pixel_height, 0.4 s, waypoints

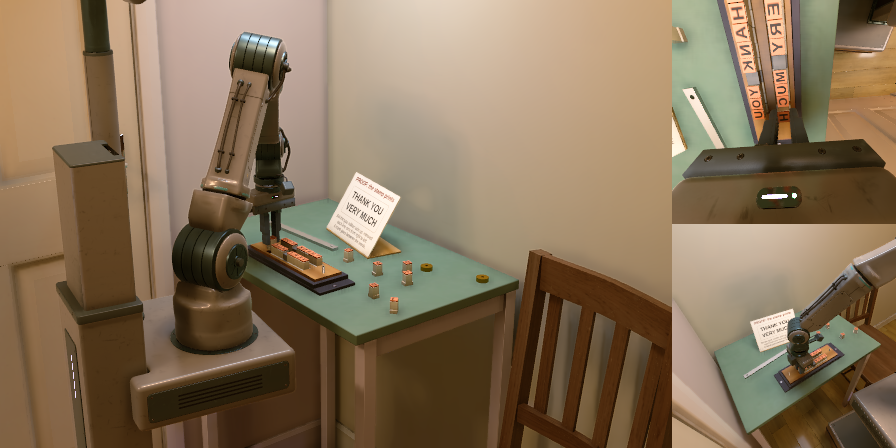R -153 788 2073, 1 100 -1, -80 0 -60, 15. Base. Camera 843, 0 34 94, 100 0 0

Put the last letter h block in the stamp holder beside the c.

R270242043500500500497 B500500500
